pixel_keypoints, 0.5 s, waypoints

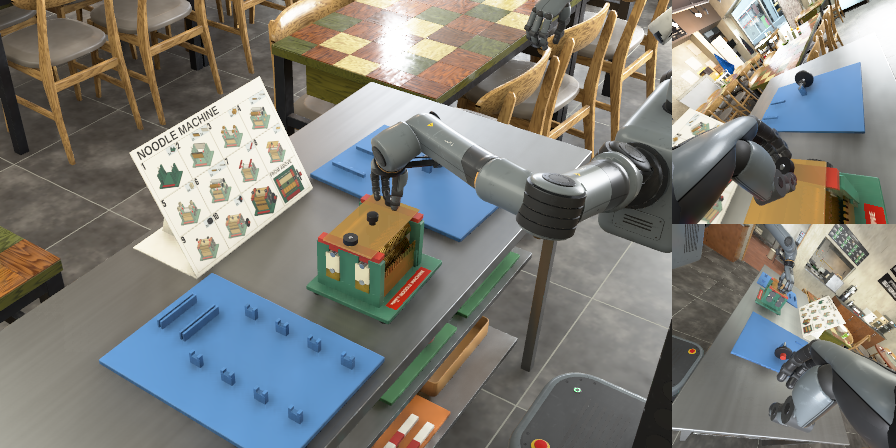R 535 -458 2144, 1 80 59, -82 35 -46, 31, tips 17 23 123, 26 70 125, 6 70 125, -15 70 121. L 119 -51 1782, 2 80 60, 9 60 -80, 19, tips 17 -31 122, 25 -66 124, 6 -68 124, -14 -65 121. Base. Camera 1172, 0 -81 -59

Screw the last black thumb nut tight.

R718158500t500500500i500500500m500500500r500500500 L557388501552465505558458496t502475490i499516495m500510497r500503500 B500500500
